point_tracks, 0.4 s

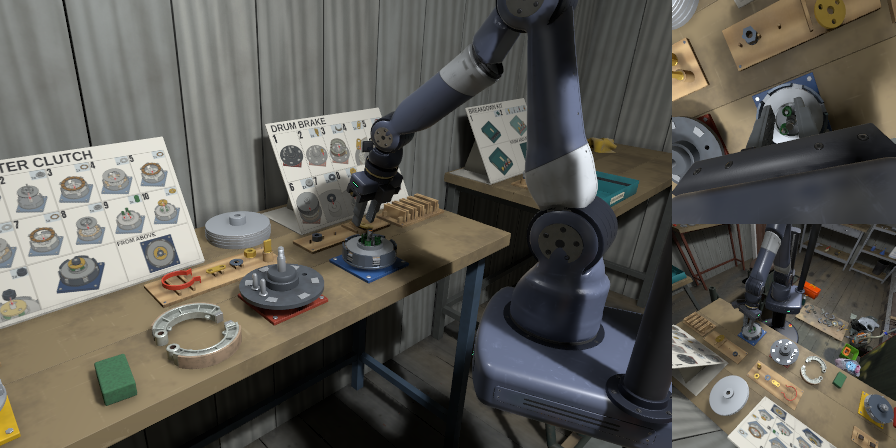R 63 -13 1092, -22 75 62, 81 -21 54, 29. Base. Camera 517, 1 -92 -39
0: (377.4, 173.7, 1.017)
1: (354.3, 219.4, 1.079)
2: (371.2, 214.9, 1.105)
base: (0.000, 0.000, 0.000)

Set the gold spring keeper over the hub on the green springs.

0: (364.3, 164.1, 1.056)
1: (342.5, 206.3, 1.134)
2: (378.7, 204.2, 1.144)
